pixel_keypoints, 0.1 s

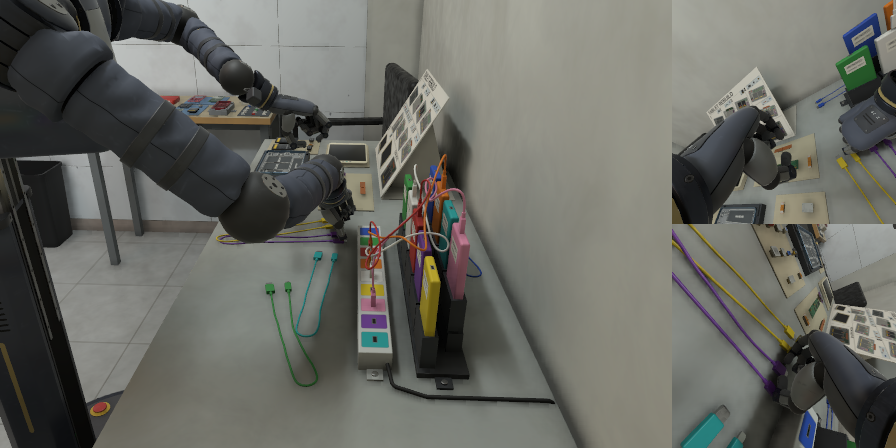R 11 25 1151, 34 82 47, -18 -43 88, 9, tips 16 30 106, 17 65 108, 6 44 74, -10 40 66, -21 39 59. L -54 -179 1173, 28 83 48, -93 36 -7, 11, tips 17 -28 106, 17 -66 108, 7 -44 74, -10 -41 66, -21 -39 60. Base. Camera 1265, 1 -90 -44

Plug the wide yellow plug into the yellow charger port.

R486450501505521503503514498t501504501i501495500m500500500l500500500 L459308500468387500484378501t500500500i500500500m500500500r500500500l500500500 B500500500
